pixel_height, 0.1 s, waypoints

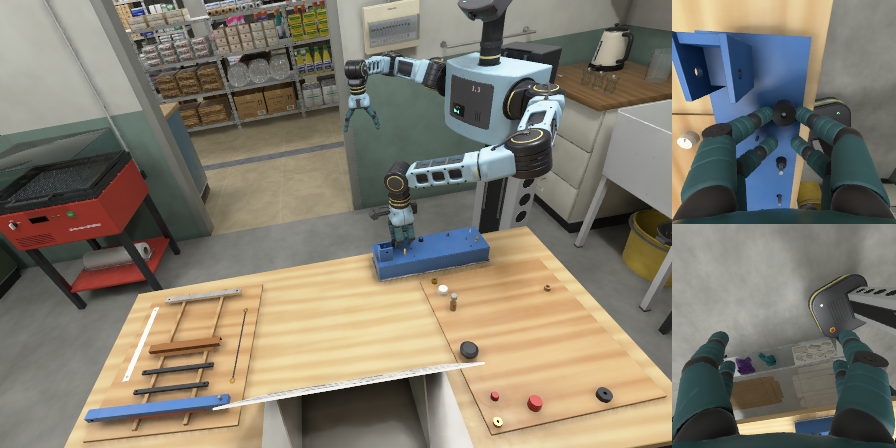R 31 531 1366, 0 100 0, 99 0 -12, 112, tips 19 -66 131, 19 66 131, -19 66 131, -19 -66 131. L 105 688 806, 1 100 0, -15 0 99, 20, tips 19 18 131, 19 -18 131, -19 -14 130, -19 16 130. Base. Camera 770, -9 60 80, 99 14 0

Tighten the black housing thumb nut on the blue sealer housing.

R361125239500501500500i500500500 L400239082500499500484t500498500i500505499m500501500r500500500 B500500500
